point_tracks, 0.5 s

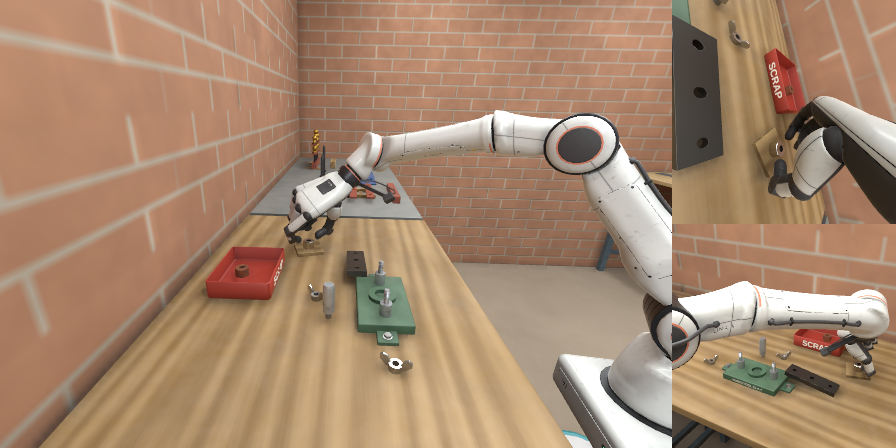R -79 43 875, -33 73 60, -78 15 -61, 26, tips 23 33 155, 24 99 157, 9 62 105, -14 57 93, -30 56 85. Base. Camera 1223, 2 -94 -35
0: (318.8, 205.1, 0.803)
1: (312.6, 237.5, 0.889)
2: (298.4, 240.6, 0.861)
3: (0.023, 0.033, 0.155)
4: (0.024, 0.099, 0.157)
5: (0.009, 0.062, 0.105)
6: (-0.014, 0.057, 0.093)
7: (-0.030, 0.056, 0.085)
base: (0.000, 0.000, 0.000)

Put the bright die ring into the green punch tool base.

0: (318.9, 209.5, 0.805)
1: (312.6, 241.4, 0.891)
2: (298.9, 244.6, 0.864)
3: (0.024, 0.036, 0.155)
4: (0.024, 0.097, 0.157)
5: (0.009, 0.062, 0.106)
